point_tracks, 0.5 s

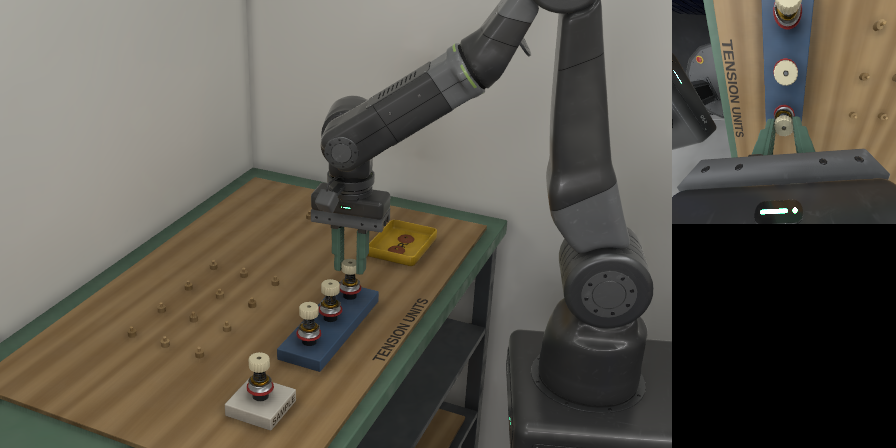R 22 60 1399, 0 89 45, -95 -15 29, 24. Camera 780, 0 -89 -46
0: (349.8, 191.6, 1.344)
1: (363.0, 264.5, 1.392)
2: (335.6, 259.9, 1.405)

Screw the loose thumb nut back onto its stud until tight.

0: (349.8, 191.7, 1.345)
1: (367.9, 265.5, 1.390)
2: (331.0, 259.2, 1.408)
